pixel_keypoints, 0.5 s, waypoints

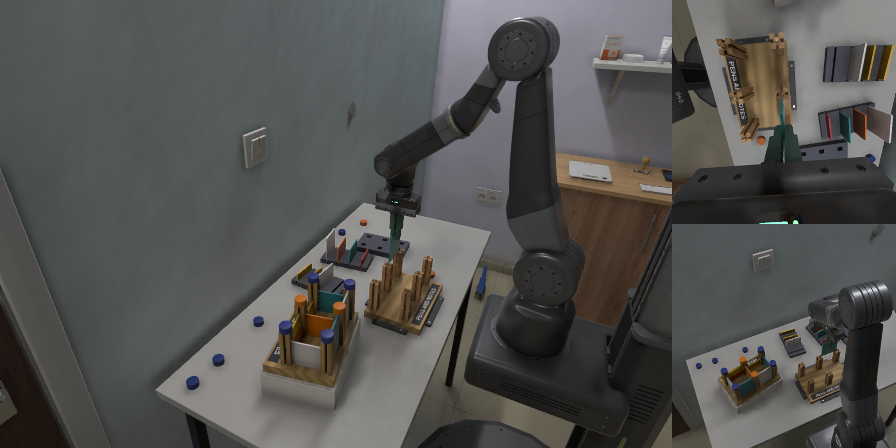R 163 27 1140, 0 88 48, -88 -23 41, 3. Base. Camera 747, 1 -88 -47

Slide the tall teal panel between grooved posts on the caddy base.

R561473516562533514551528517 B500500500
